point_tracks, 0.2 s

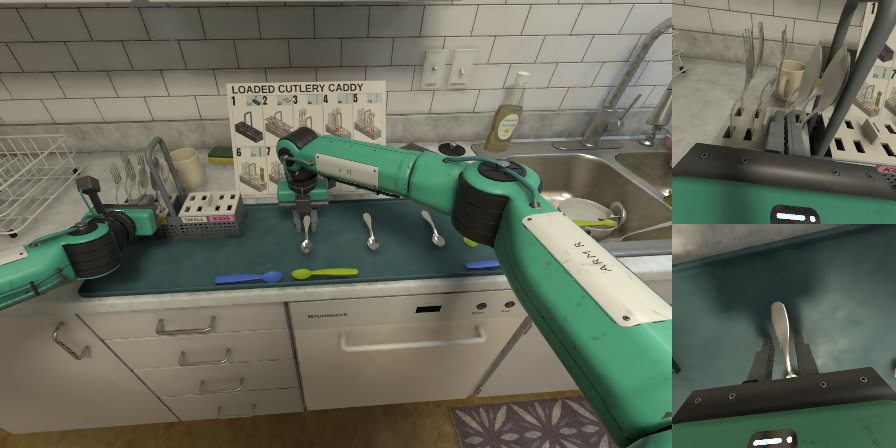R -73 4 766, 0 75 66, 100 -4 5, 26. L -422 -53 693, -10 -46 88, 99 0 12, 2. Base. Head -3 41. Camera 1443, 0 -75 -66
0: (301.7, 184.2, 0.687)
1: (295.8, 225.2, 0.765)
2: (314.7, 224.4, 0.767)
10: (117.7, 224.4, 0.588)
11: (150.5, 199.4, 0.695)
12: (139.9, 199.2, 0.692)
base: (0.000, 0.000, 0.000)
head: (-0.057, 0.719)

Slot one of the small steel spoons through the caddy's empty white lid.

0: (301.6, 184.2, 0.687)
1: (297.8, 225.1, 0.766)
2: (312.6, 224.4, 0.768)
10: (117.7, 224.3, 0.588)
11: (150.0, 199.3, 0.695)
12: (140.4, 199.2, 0.692)
